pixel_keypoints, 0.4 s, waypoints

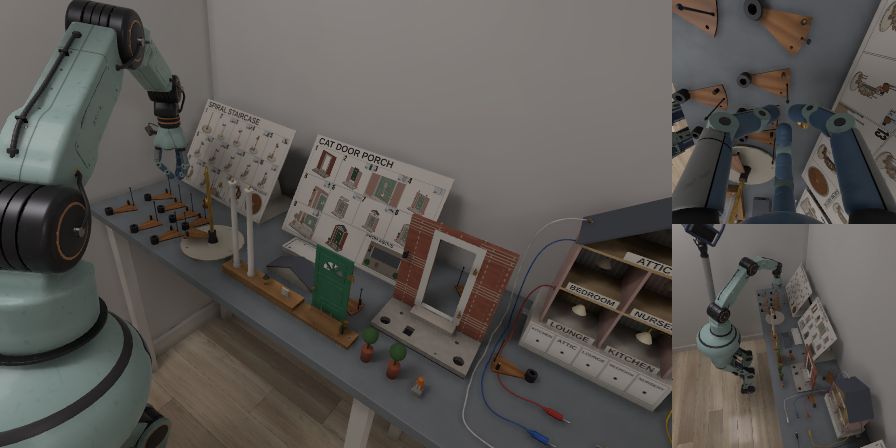R -487 -153 1132, -9 85 51, 84 -21 50, 12, tips 0 -14 146, 12 7 146, -12 7 146. Base. Camera 1418, 10 -85 -52

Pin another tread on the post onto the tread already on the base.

R338388524337444522350441526t500500500i500500500m500500500 B500500500
